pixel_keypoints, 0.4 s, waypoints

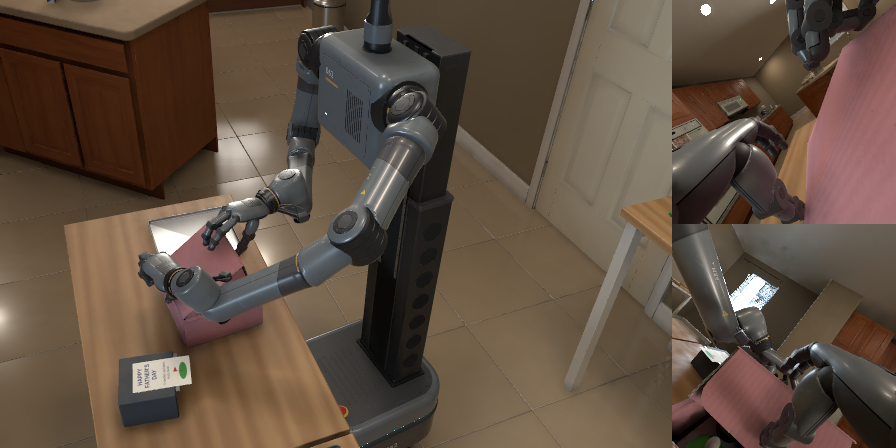R -257 53 1495, -53 84 9, -54 -25 -80, 77, tips 17 -1 123, 28 93 125, 6 93 124, -13 40 67. L -404 133 1483, -39 48 78, 58 79 -20, 73, tips 16 -2 124, 28 -91 125, 6 -91 125, -13 -40 67. Base. Camera 1129, 5 -80 -60

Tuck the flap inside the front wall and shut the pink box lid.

R414470500401542500375530504t500504501i500500500m500500500r500500500 L333551499335612499312559500t500500500i500500500m500500500r500500500 B500500500
